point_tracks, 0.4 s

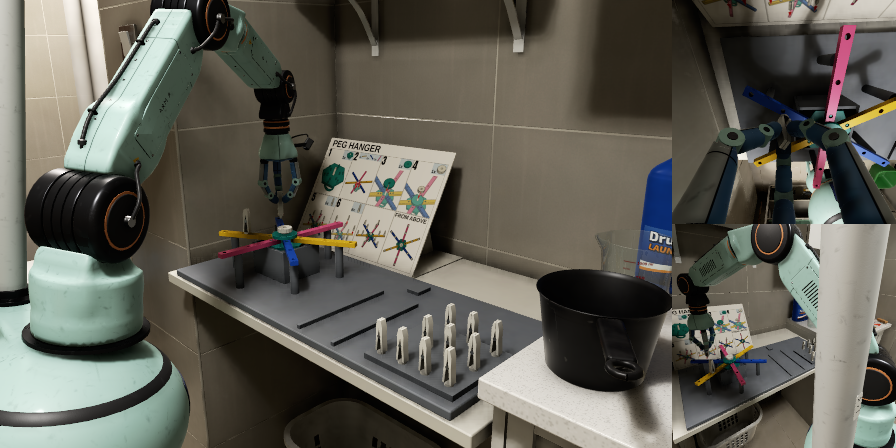R -131 -64 1336, 2 96 28, 19 27 -95, 9, tips 0 -11 145, 11 6 146, -11 6 146. Base. Camera 479, -2 -96 -28
0: (276.5, 144.7, 1.303)
1: (278.4, 194.5, 1.350)
2: (279.5, 197.2, 1.323)
3: (0.000, -0.011, 0.145)
4: (0.011, 0.006, 0.146)
5: (-0.011, 0.006, 0.146)
base: (0.000, 0.000, 0.000)

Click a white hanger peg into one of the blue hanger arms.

0: (276.5, 145.6, 1.304)
1: (278.6, 195.7, 1.347)
2: (279.4, 197.6, 1.328)
3: (0.000, 0.002, 0.138)
4: (-0.009, -0.003, 0.134)
5: (0.008, -0.003, 0.135)
